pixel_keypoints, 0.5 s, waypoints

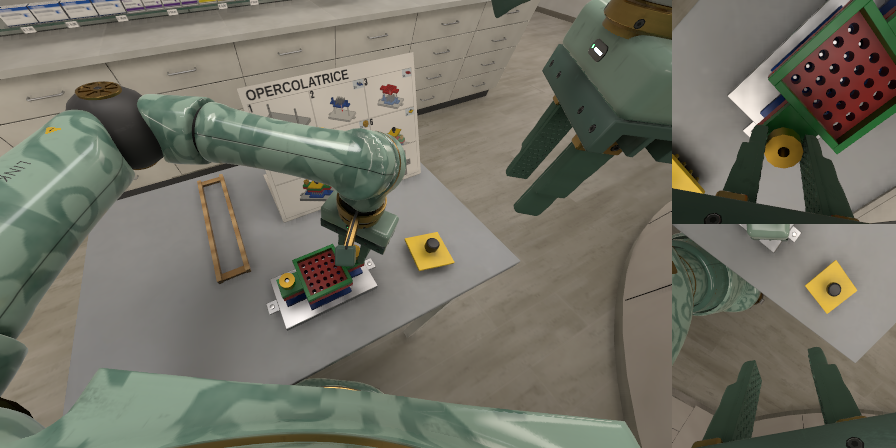R 183 -39 232, -1 58 81, 24 -79 57, 39. L 33 52 458, -2 59 81, -87 -41 28, 27. Base. Camera 499, 0 -58 -81

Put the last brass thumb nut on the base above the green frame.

L522481509512528517521554496 B500500500
